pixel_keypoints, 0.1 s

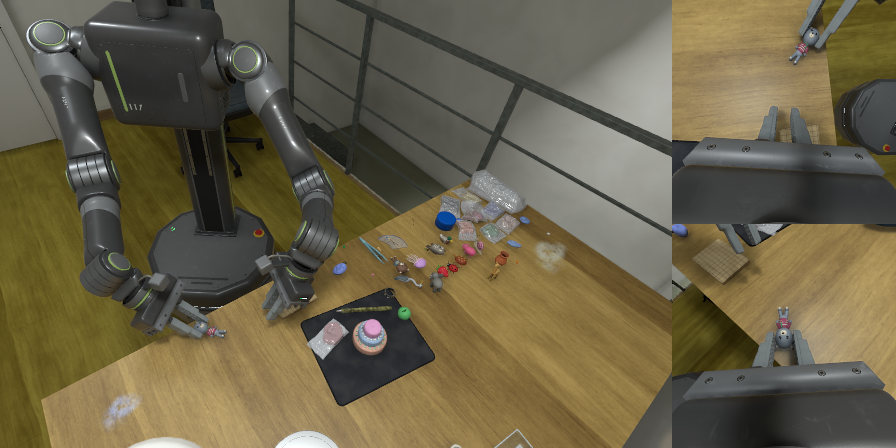R -292 218 791, 63 60 49, -13 70 -70, 26. L -139 181 792, -50 73 46, -44 -67 60, 18. Camera 1510, 9 -69 -71

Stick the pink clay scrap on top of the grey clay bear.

R313608500365639497358664503 L471552527446607517457625524
